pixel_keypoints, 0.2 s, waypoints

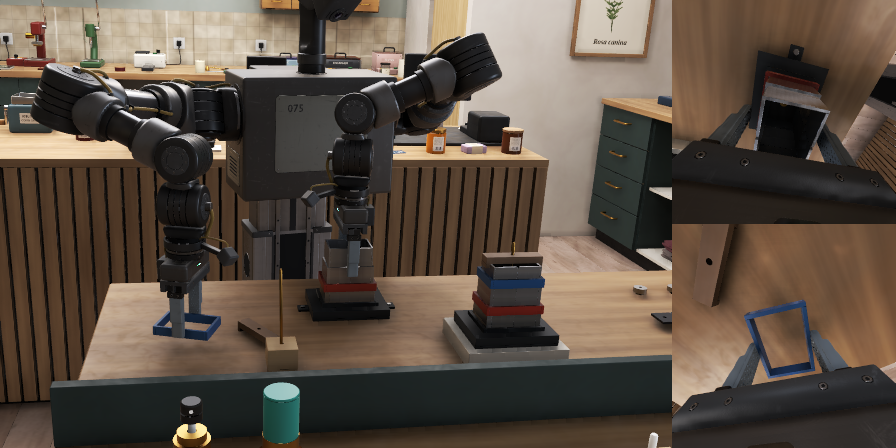R -257 168 1312, -3 96 29, -18 28 -94, 69. L 23 73 1484, -4 96 29, -17 -29 94, 87. Base. Camera 596, 4 -96 -29

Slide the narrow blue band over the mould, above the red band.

R367503503375588501362614508 L515430491 B500500500
